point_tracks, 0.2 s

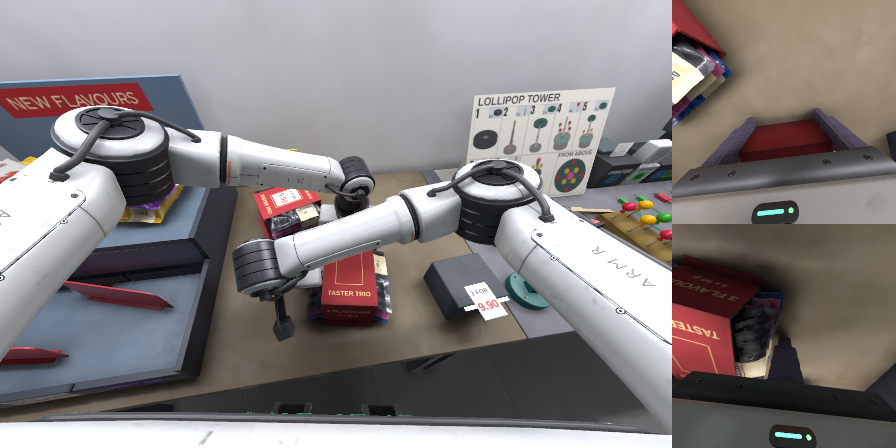R -80 139 539, 8 32 94, -99 11 5, 0. L 32 74 600, 1 59 81, 100 3 -3, 109. Base. Camera 1280, 0 -65 -76
0: (287.9, 276.0, 0.426)
1: (305.8, 280.4, 0.539)
2: (297.6, 281.2, 0.540)
10: (349.0, 224.4, 0.504)
11: (371.2, 251.3, 0.599)
12: (322.9, 249.9, 0.602)
base: (0.000, 0.000, 0.000)

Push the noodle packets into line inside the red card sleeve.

0: (279.9, 275.6, 0.424)
1: (299.5, 280.0, 0.537)
2: (291.3, 280.8, 0.538)
10: (348.9, 224.6, 0.503)
11: (370.4, 251.4, 0.599)
12: (323.5, 250.0, 0.602)
